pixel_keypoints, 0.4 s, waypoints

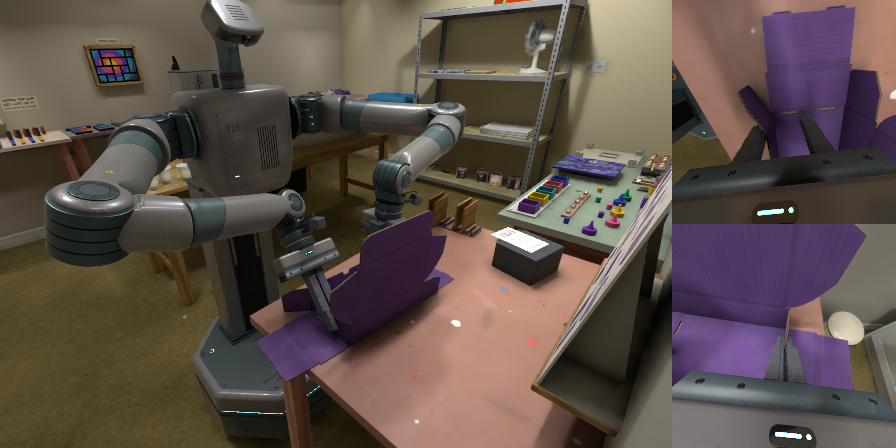R -3 203 695, 41 91 -10, -79 30 -53, 3. L 115 135 856, -4 93 36, 64 30 -70, 55. Base. Camera 524, -3 -89 -45

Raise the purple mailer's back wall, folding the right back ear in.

R476583513504658519493667514 L550524509555599510533577514 B500500500
